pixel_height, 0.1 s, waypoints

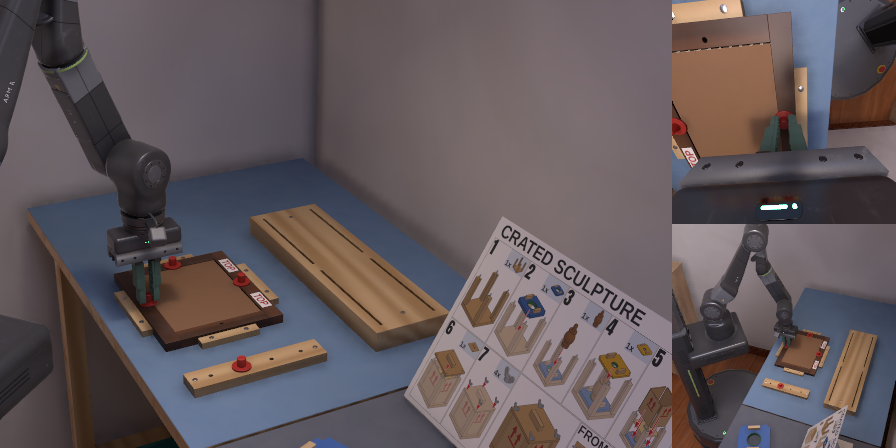R -288 869 1526, 0 100 0, -87 0 -49, 12. Base. Camera 905, 1 43 90, 100 -3 0

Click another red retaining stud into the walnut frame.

R147292037500500501488 B500500500
